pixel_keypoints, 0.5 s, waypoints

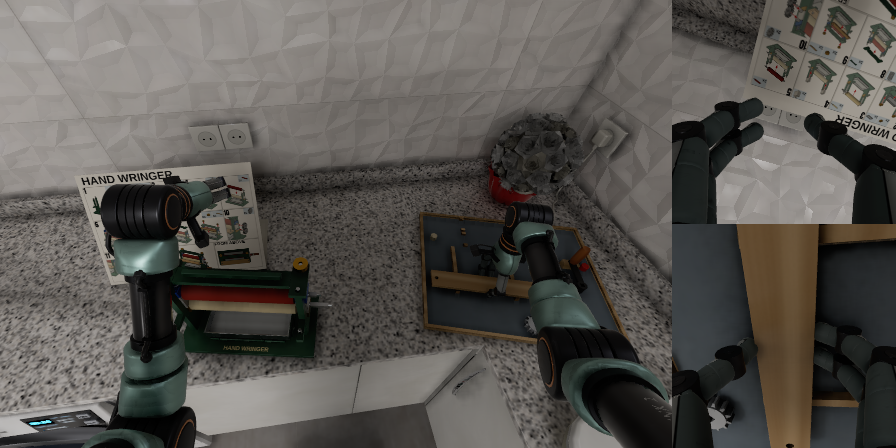R 403 157 823, -1 72 70, 15 -69 71, 43, tips 0 -30 144, 12 30 146, -12 30 146. L -263 -58 627, -8 -18 98, -94 34 -1, 34, tips 0 26 145, 12 -25 147, -12 -25 147. Base. Head 0 49. Camera 757, 0 -66 -75

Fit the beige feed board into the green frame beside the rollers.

R674520444658579459652557447t500520494i500483496m500482496 L345465500356463500383448500t500500500i500500500m500500500 B500500500 E499500
